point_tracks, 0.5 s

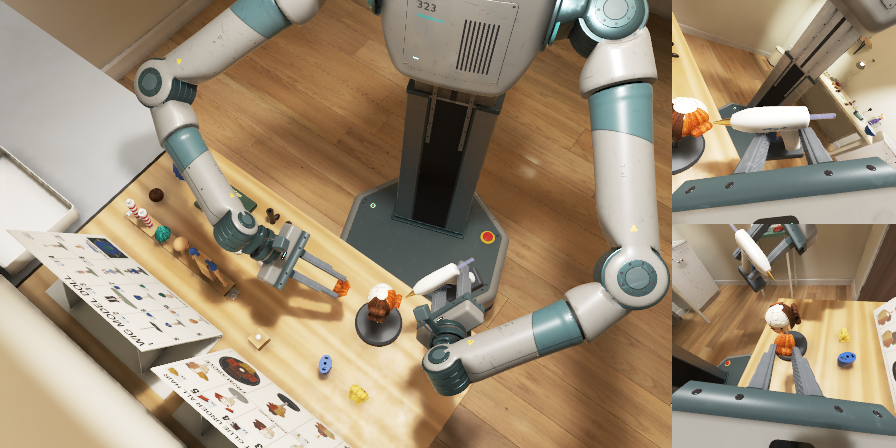R -1 132 1376, 76 47 45, -45 88 -15, 29. L 239 106 1308, 18 -56 80, 67 -53 -52, 48. Base. Camera 1423, -3 -47 -88
0: (290.4, 259.7, 1.322)
1: (339.6, 274.1, 1.379)
2: (329.5, 294.2, 1.372)
10: (449.0, 314.1, 1.212)
11: (464.1, 266.2, 1.290)
12: (438.8, 282.5, 1.326)
base: (0.000, 0.000, 0.000)

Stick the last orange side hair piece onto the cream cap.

0: (308.6, 263.7, 1.331)
1: (359.1, 279.9, 1.374)
2: (353.6, 296.7, 1.356)
10: (449.1, 314.2, 1.211)
11: (464.1, 266.3, 1.290)
12: (438.9, 282.5, 1.325)
